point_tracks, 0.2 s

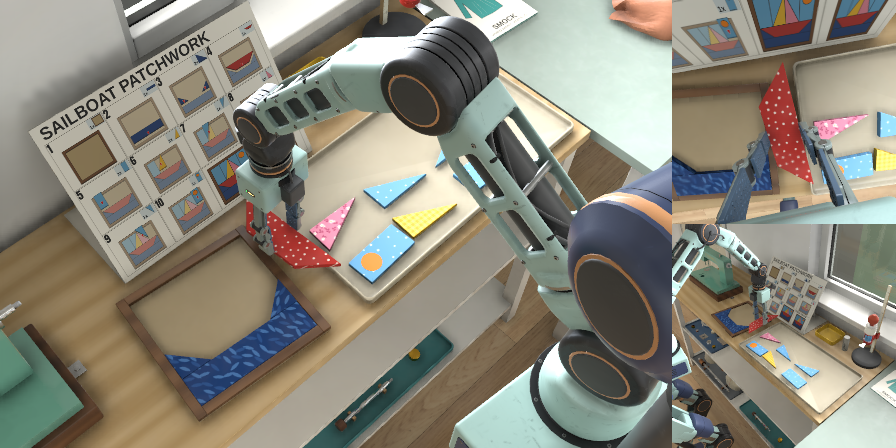R -92 11 1325, 1 56 83, 66 -63 42, 52. Base. Camera 1177, -1 -56 -83
0: (273.4, 185.7, 1.226)
1: (263.5, 243.5, 1.310)
2: (293.9, 215.8, 1.340)
base: (0.000, 0.000, 0.000)

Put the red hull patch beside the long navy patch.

0: (261.9, 201.7, 1.211)
1: (258.6, 261.4, 1.293)
2: (277.8, 228.7, 1.328)
